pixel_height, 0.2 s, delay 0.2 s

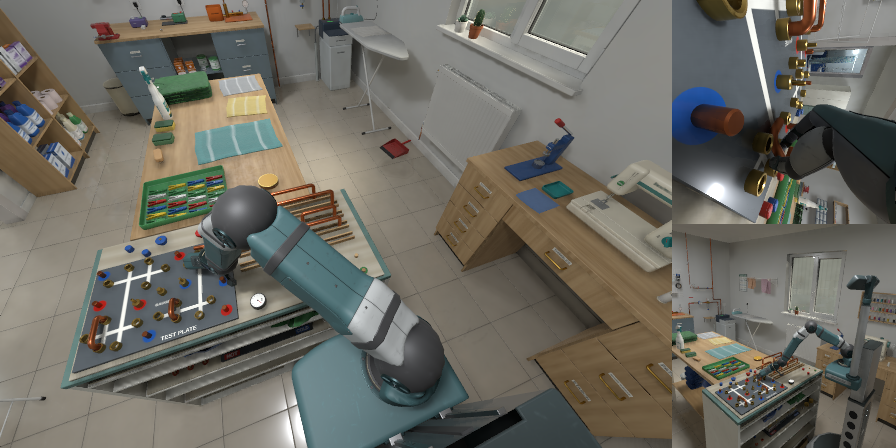R -448 747 459, -17 69 71, -97 -1 -23, 2, tips 15 34 124, 16 58 125, 6 44 67. Base. Head -21 51. Camera 792, 0 78 62, 100 0 0

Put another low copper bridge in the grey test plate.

R204253051500500500498t501513496i502488495m500500497 B500500500
